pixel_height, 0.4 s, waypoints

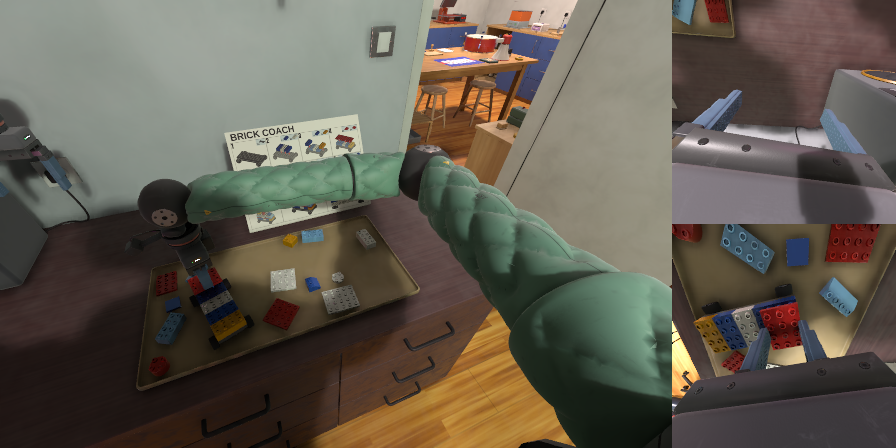R -300 516 399, 0 100 0, -62 0 78, 41. L -650 345 505, 0 100 0, -98 0 -21, 110. Camera 607, 0 66 75, 100 -1 0

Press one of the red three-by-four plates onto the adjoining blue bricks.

R204279078500500500460 L032186261500500500500
